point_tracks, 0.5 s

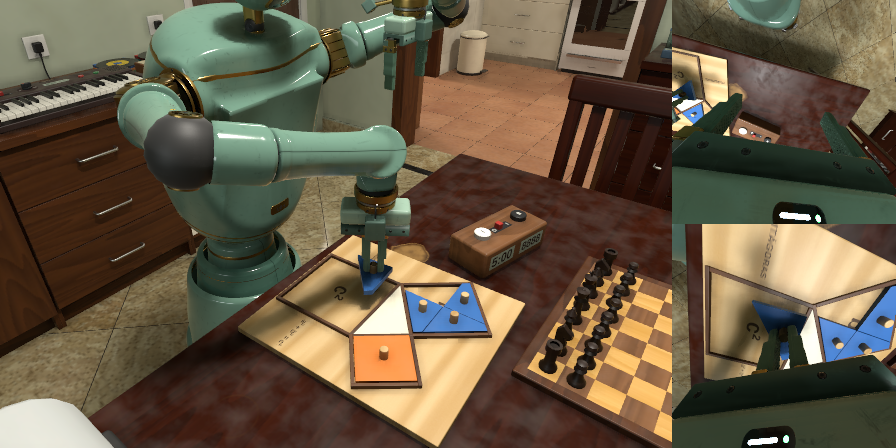R 66 69 848, 2 84 54, 100 3 -7, 12. L 144 -307 1013, 1 84 54, 61 -43 66, 110. Base. Camera 592, -1 -84 -54
0: (374.6, 202.8, 0.784)
1: (363.4, 262.0, 0.850)
2: (382.0, 262.6, 0.847)
10: (408.3, 13.7, 0.948)
11: (419.7, 68.6, 1.056)
12: (387.5, 83.1, 0.969)
base: (0.000, 0.000, 0.000)

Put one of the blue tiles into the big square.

0: (376.0, 210.3, 0.792)
1: (368.8, 268.2, 0.858)
2: (380.1, 269.0, 0.856)
10: (408.3, 13.6, 0.948)
11: (419.7, 68.6, 1.056)
12: (387.5, 83.1, 0.970)
